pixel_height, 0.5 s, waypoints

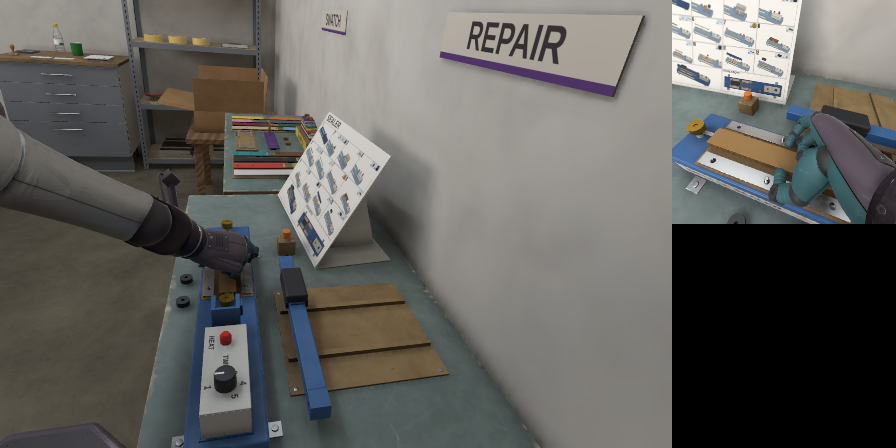R -176 447 672, -12 84 53, 97 -1 25, 21, tips 16 21 107, 17 70 109, 7 45 63, -10 43 56, -22 41 51. Base. Camera 511, 4 45 89, 100 -8 0

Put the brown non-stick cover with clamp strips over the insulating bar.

R226255081500500500501t501500499i500502499m500499511r500497509l501498509 B500500500
